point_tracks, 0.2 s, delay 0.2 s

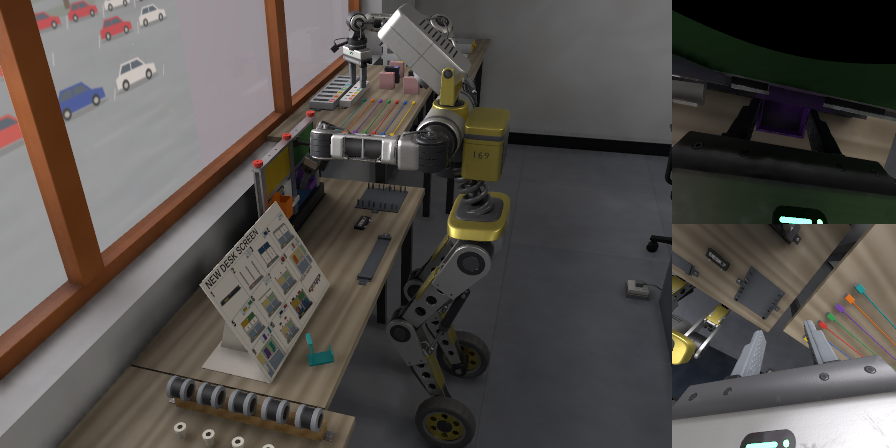R 78 -497 2139, 4 87 50, -53 -40 75, 51. L -102 -145 2108, -33 75 58, 32 -49 81, 57. Base. Camera 1055, -4 -87 -50
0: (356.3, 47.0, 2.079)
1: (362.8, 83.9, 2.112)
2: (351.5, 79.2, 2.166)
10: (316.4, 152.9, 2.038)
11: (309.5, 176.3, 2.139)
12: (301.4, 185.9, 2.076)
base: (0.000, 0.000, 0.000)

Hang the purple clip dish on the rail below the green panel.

0: (356.1, 47.1, 2.080)
1: (362.7, 83.9, 2.113)
2: (351.4, 79.3, 2.166)
10: (316.2, 153.3, 2.039)
11: (310.6, 175.4, 2.149)
12: (300.2, 187.9, 2.068)
